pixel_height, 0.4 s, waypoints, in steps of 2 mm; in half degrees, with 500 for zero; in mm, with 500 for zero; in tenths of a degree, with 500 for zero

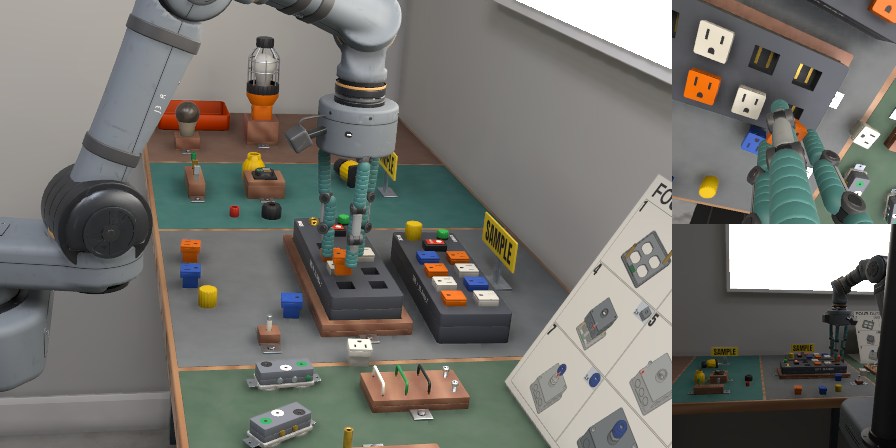R 50 506 1284, -1 100 0, 97 1 -23, 33. Base. Camera 1425, 3 34 94, 100 -7 0

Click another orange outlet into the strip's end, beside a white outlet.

R349255455501481499488 B500499500
